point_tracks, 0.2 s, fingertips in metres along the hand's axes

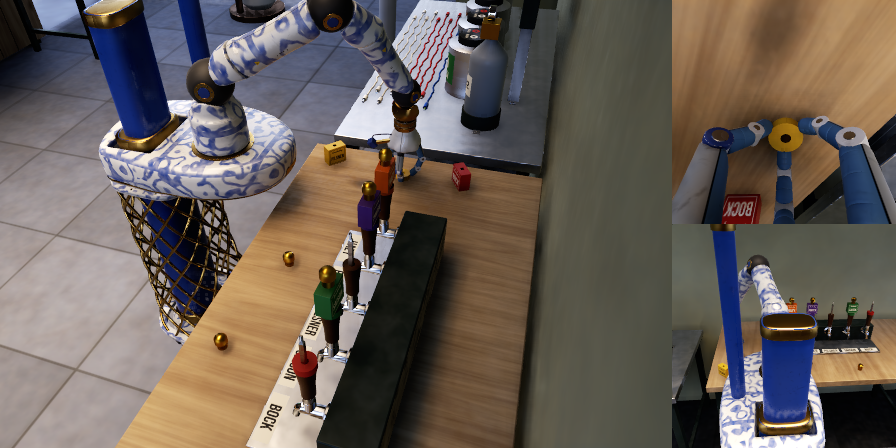R 191 -146 1562, 5 75 66, 33 -64 70, 35, tips 0 -23 147, 23 13 146, -22 13 146. Base. Camera 941, -4 -75 -66
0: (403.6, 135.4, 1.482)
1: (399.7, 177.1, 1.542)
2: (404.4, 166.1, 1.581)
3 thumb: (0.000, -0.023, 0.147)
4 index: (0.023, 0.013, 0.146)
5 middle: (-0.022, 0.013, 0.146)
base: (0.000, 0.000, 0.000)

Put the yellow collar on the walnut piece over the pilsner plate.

0: (403.7, 128.9, 1.466)
1: (400.5, 169.8, 1.532)
2: (403.9, 161.8, 1.559)
3 thumb: (0.000, -0.014, 0.143)
4 index: (0.012, 0.007, 0.142)
5 middle: (-0.011, 0.005, 0.142)
